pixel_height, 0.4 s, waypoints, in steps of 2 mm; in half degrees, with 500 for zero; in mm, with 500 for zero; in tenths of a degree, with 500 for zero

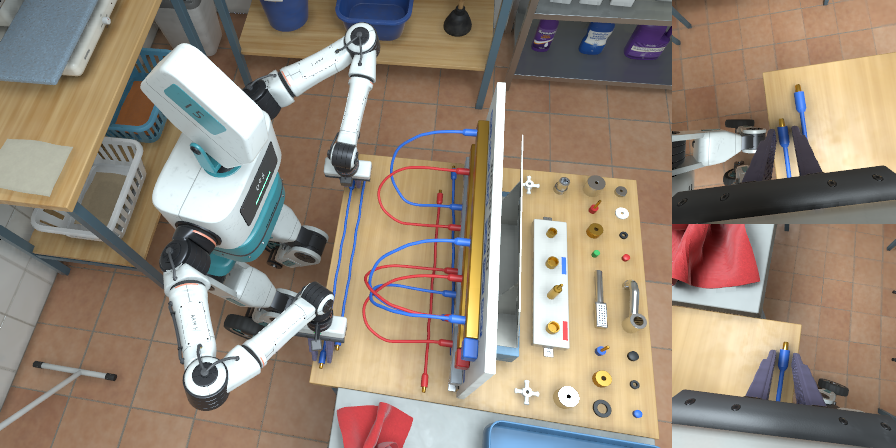R -149 1361 260, -5 94 -32, -99 0 16, 28. L -63 1363 783, 4 97 24, 99 0 -16, 28. Base. Camera 2159, -7 90 43, 100 8 0

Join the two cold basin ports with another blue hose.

R322353400459500507500 L351183401552501491500 B500500500
